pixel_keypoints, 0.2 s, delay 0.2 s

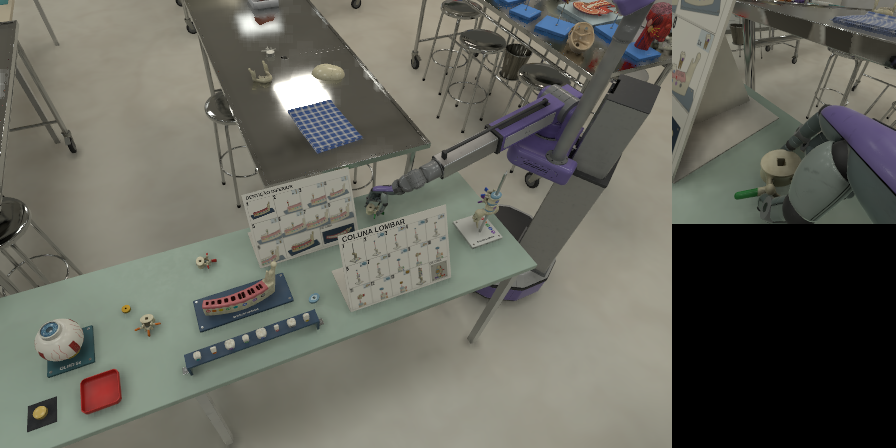R 152 -66 1813, -36 83 42, -74 -53 42, 26, tips 15 13 122, 16 76 123, 7 31 72, -8 28 65, -17 31 57. Base. Camera 1390, 3 -65 -76

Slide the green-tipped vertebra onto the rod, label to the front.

R556425474551468475544464469t501521496i502476496m500501498r500501498l500500500 B500500500
